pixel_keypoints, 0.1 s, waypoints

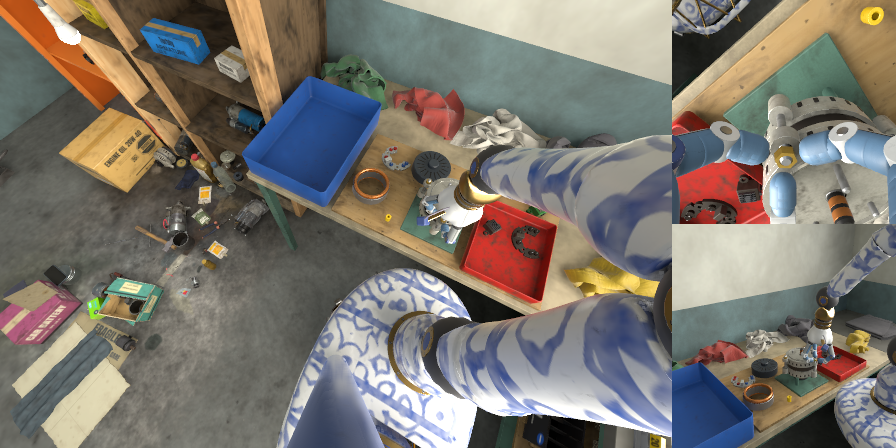R 263 -9 629, 7 29 95, 11 -95 28, 23, tips 0 -19 132, 17 10 133, -17 9 133. Base. Camera 711, 0 -40 -92

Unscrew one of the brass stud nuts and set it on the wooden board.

R626465497603502501610484494t500505500i496497500m505498499 B500500500
